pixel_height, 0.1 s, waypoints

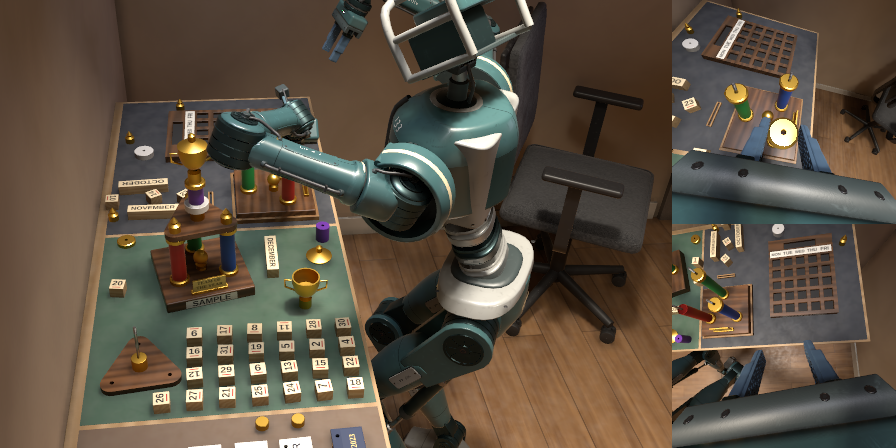R 24 927 1963, -45 88 -14, -29 0 96, 54. L -68 1000 1629, -9 71 70, 99 0 14, 39. Base. Camera 1202, 2 60 80, 100 -4 0

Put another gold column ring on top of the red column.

R330051275500500500500 L288140199500499500461 B501500500
